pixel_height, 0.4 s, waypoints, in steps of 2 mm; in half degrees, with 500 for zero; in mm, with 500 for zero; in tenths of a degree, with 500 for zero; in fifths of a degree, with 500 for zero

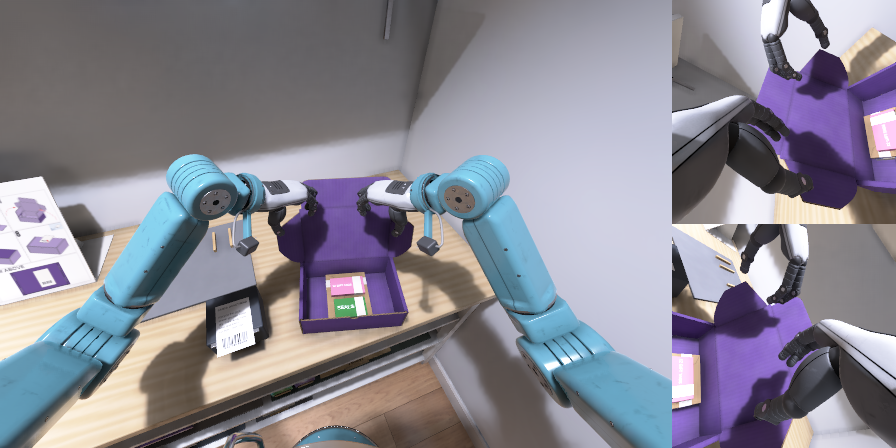R 91 374 376, -1 96 29, -77 -20 61, 65, tips 16 3 124, 21 82 126, 4 82 125. L -85 374 376, 2 96 29, -76 20 -62, 63, tips 17 -6 124, 21 -82 125, 4 -86 125. Base. Head 0 46. Camera 1428, 0 72 70, 100 0 0

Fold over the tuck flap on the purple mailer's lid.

R379216531500500499493t499507500i500500500m500500500 L294216531500501500494t498496500i500500500m500502500 B500501500 E501501
